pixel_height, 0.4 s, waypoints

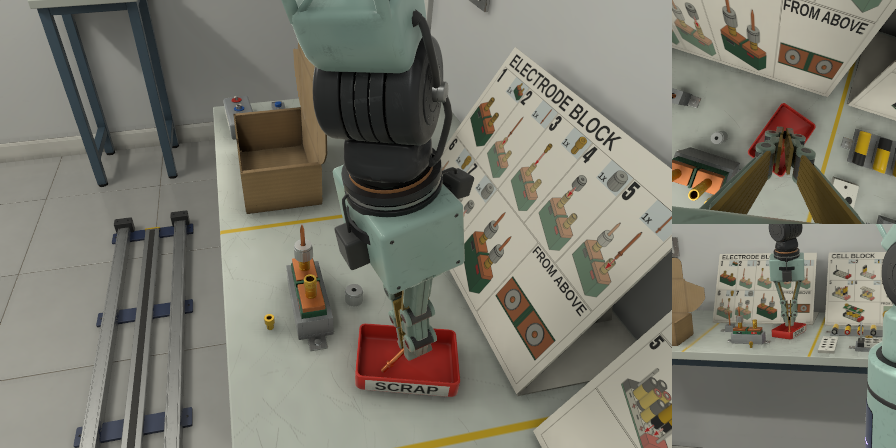R 89 518 428, 16 98 6, 37 0 -93, 4. Camera 574, -1 62 78, 100 1 0

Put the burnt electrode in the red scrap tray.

R412339052500500500518
